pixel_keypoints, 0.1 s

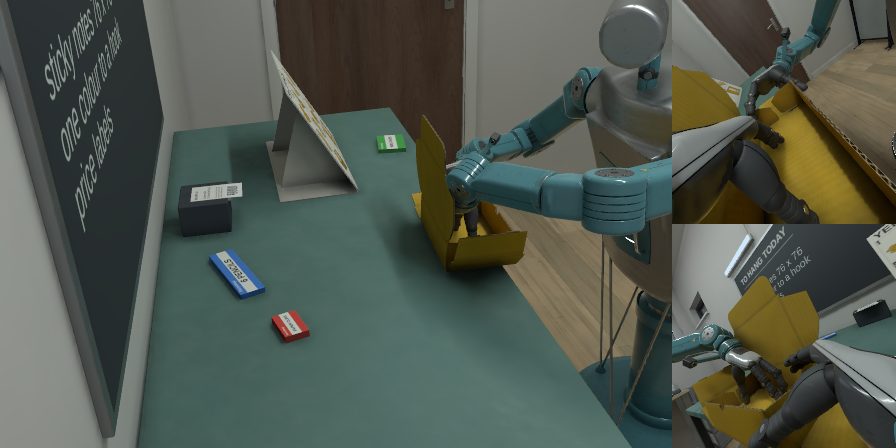R 280 -59 1628, 20 64 -74, -95 -6 -31, 96, tips 16 -11 123, 21 105 124, 4 106 125. L 261 31 1538, 15 86 50, 24 46 -86, 96, tips 15 12 123, 21 -104 125, 4 -107 125. Base. Camera 1582, -6 -89 -46

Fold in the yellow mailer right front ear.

R607417503647465501603464505t500503501i500500500m491495501 L620451505637547502616510503t500499501i500500500m502501502 B500500500
